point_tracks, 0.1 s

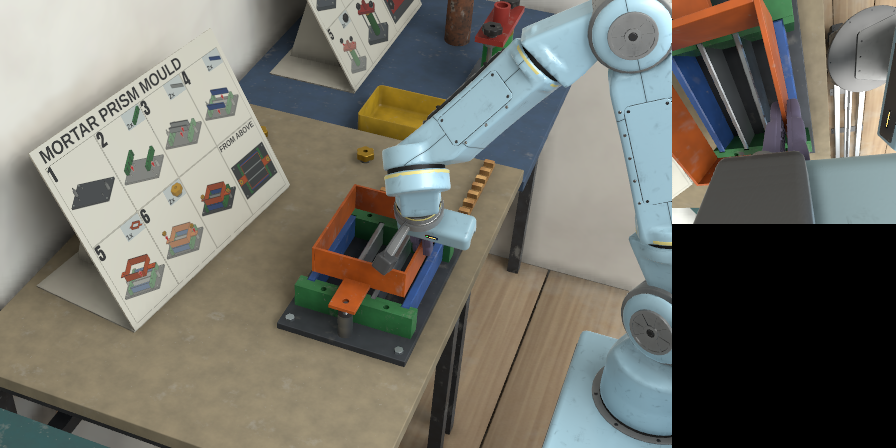R 126 32 1547, 11 53 84, 92 26 -28, 3. Camera 1893, 2 -78 -63
0: (417.5, 199.4, 1.446)
1: (413.2, 242.5, 1.550)
2: (428.3, 246.7, 1.544)

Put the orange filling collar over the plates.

0: (417.8, 202.3, 1.448)
1: (414.1, 245.2, 1.552)
2: (427.0, 248.9, 1.547)
